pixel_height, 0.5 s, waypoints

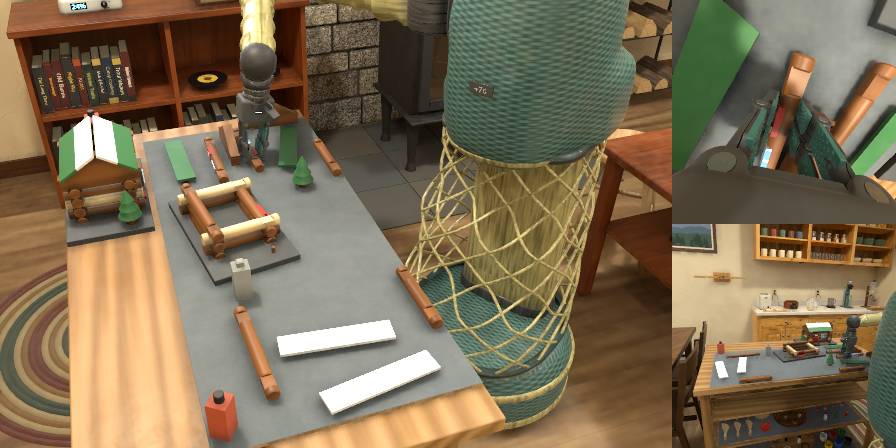R -213 820 1484, -13 99 -5, -91 -14 -39, 24. Base. Camera 851, 0 57 82, 100 1 0

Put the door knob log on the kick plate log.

R252140063500500500491 B500500500
